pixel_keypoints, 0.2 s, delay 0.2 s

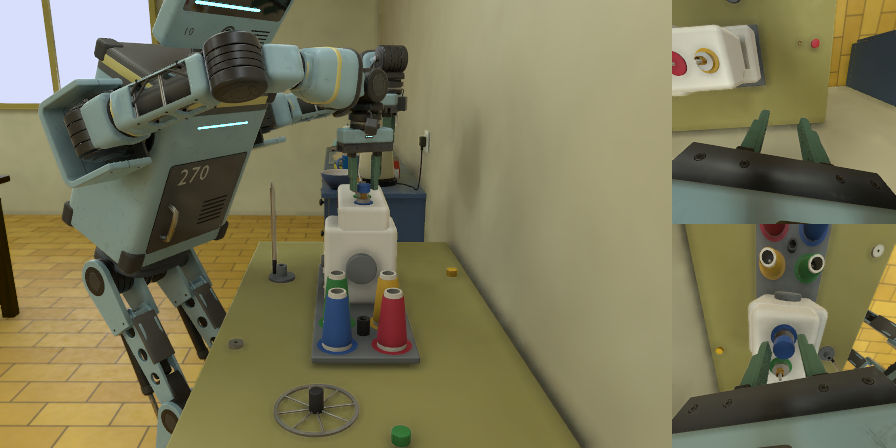R 60 -85 1166, 0 96 27, -95 9 -31, 37. L 142 -228 1457, -1 96 27, 29 -26 92, 40. Base. Camera 517, 0 -96 -27

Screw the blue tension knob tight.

R528357500531436514522443486 L553305500 B500500500
